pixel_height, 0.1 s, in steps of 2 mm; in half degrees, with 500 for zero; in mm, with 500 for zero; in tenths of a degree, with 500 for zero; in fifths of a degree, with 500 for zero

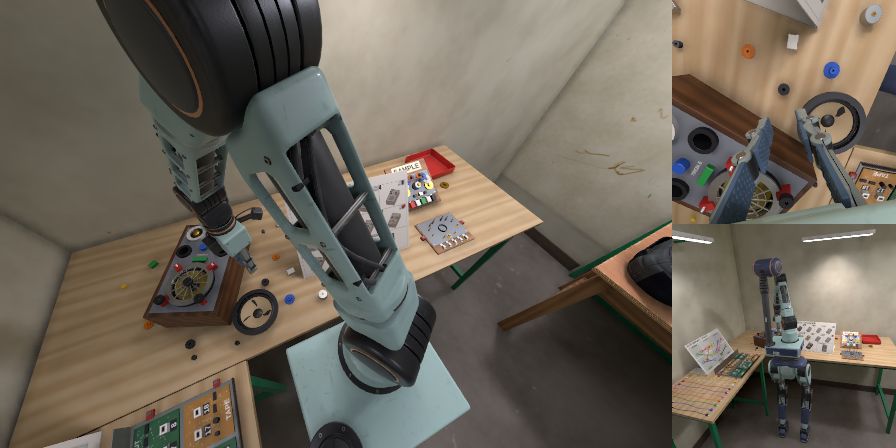R -259 580 309, -1 100 0, 78 1 -62, 33. Base. Head -24 52. Camera 1549, 0 79 61, 100 0 0

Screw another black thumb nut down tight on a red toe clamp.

R255266462501462499500 B500500500 E500500
